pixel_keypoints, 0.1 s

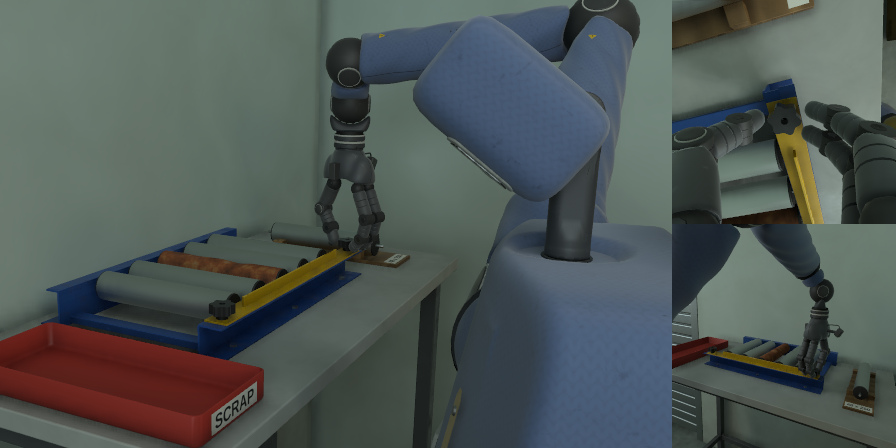R 21 27 1458, -2 98 22, 75 16 -65, 44, tips 0 -34 177, 15 33 178, -15 32 178. Base. Camera 416, 3 -98 -21

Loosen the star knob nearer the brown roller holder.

R511430501501516497519522504t500510500i500490500m500491500 B500500500
